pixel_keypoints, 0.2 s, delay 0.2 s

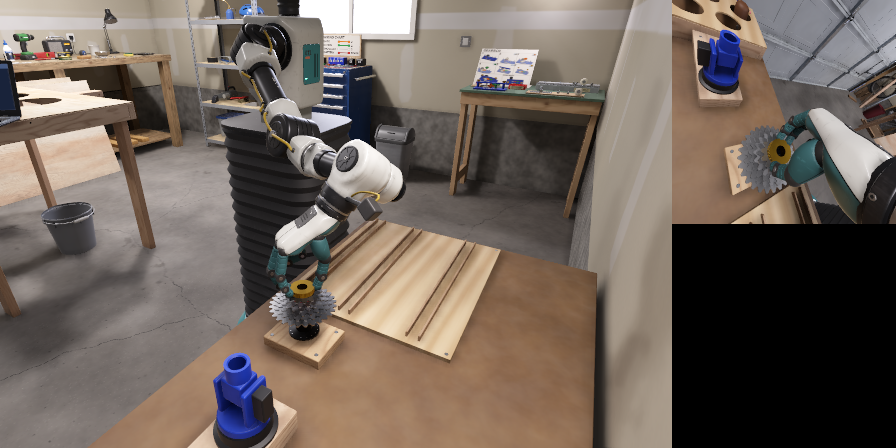R -58 104 677, 0 90 44, -97 11 -23, 34, tips 16 22 124, 24 70 125, 6 71 125, -10 43 56, -22 42 51. Base. Camera 1300, 0 -90 -44

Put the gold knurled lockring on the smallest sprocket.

R463495502483583507448594497t500494500i500505500m500506500r500500500l500500500 B500500500
